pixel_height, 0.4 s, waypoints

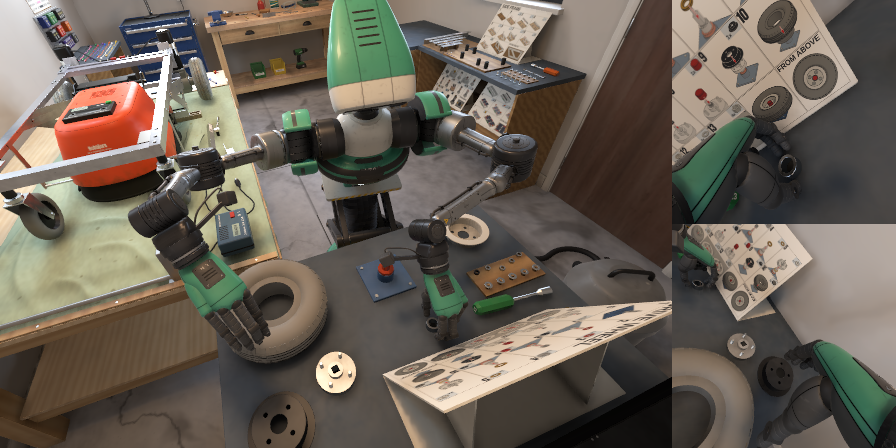R -203 491 299, 0 100 0, 74 0 -68, 96, tips 15 -12 123, 21 106 124, 4 106 125, -13 107 122, -28 104 102. L 176 672 365, -1 100 -1, -33 0 94, 42, tips 15 -19 124, 23 -76 125, 6 -75 125, -10 -40 66, -21 -39 60. Base. Camera 690, -5 69 73, 100 7 0

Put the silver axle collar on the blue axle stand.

L433322018500500500487t500493500i500507500m500507500r500500500l501500500 B500500500
